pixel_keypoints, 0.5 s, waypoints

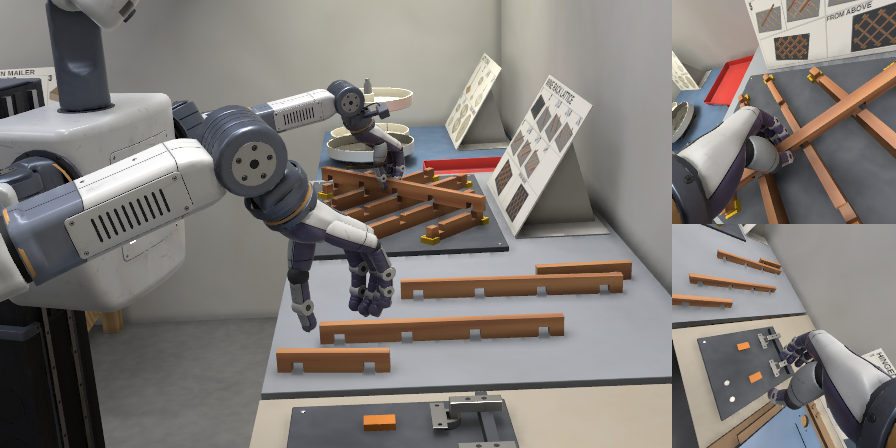R -2 91 967, 6 95 30, 80 -23 56, 50, tips 15 14 125, 21 79 126, 4 79 125, -12 80 122, -27 82 109. L 117 -92 2048, 4 98 17, -77 14 -62, 10, tips 16 -36 125, 22 -62 125, 4 -61 124, -13 -69 122, -27 -71 109. Base. Camera 598, -6 -95 -30

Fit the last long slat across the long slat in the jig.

R491464500469640498525611501t500499500i500500500m499501499r500501500l500500500 L549366502547446503554445500t501477491i499511496m500510496l500500500 B500500500
